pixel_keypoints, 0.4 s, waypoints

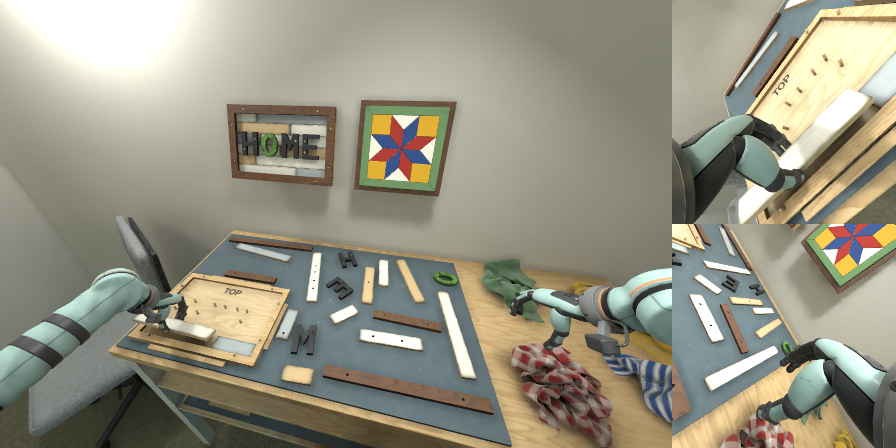R 377 197 440, 0 84 54, -17 -53 83, 58, tips 13 4 105, 18 75 106, 3 75 105. L -440 267 620, -13 92 36, -19 34 -92, 30, tips 13 -17 104, 18 -59 105, 3 -60 105. Base. Head 0 27. Camera 622, 0 -84 -54

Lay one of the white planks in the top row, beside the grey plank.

R726585500715682494676624505t500500500i500500500m500500500 L335593516335655525346641502t502486497i500509498m500505499 B500500500 E500500
